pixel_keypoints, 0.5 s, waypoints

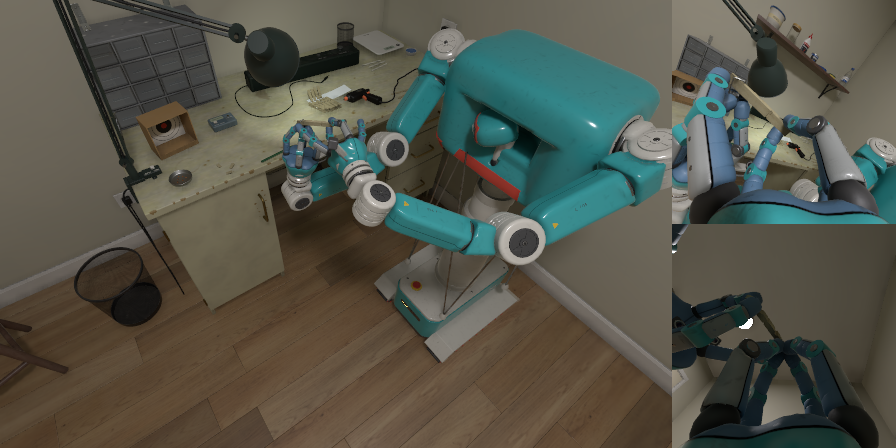R -71 -206 777, 15 -59 -79, -98 -16 -7, 4, tips 0 -9 123, 7 0 121, 0 9 123, -9 0 122. L -10 -214 774, -39 -82 42, 28 -54 -80, 4, tips 0 8 123, 75 0 122, 0 -10 122, -76 0 122. Camera 1540, 1 -64 -77

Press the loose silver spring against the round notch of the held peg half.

R467418505473360505465360504t500502499i500500499m500496498r504500498 L517414500496347503493356497t500482488i500500500m500523485r500500500
